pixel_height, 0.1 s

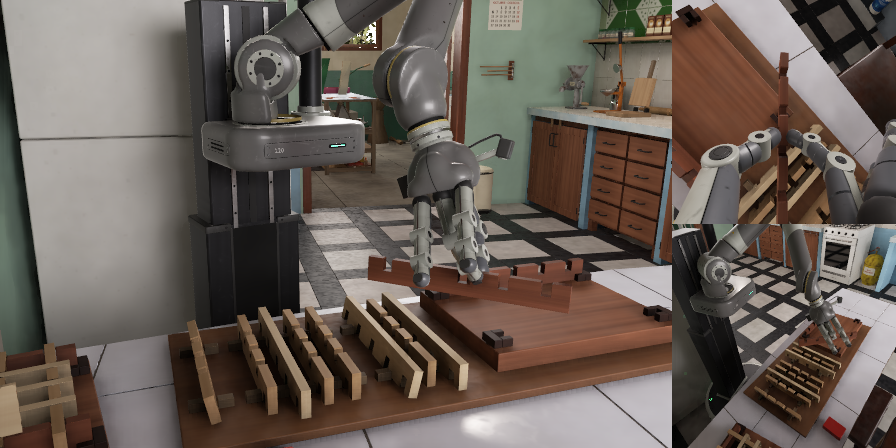R 189 273 796, 31 89 -33, -46 -16 -87, 5, tips 0 -16 175, 30 126 156, 0 13 178, -30 126 156. Base. Camera 415, 0 26 97, 100 0 0

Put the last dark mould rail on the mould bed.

R498264141499482501495t500519491i500500500m500472485r500501499 B500500500
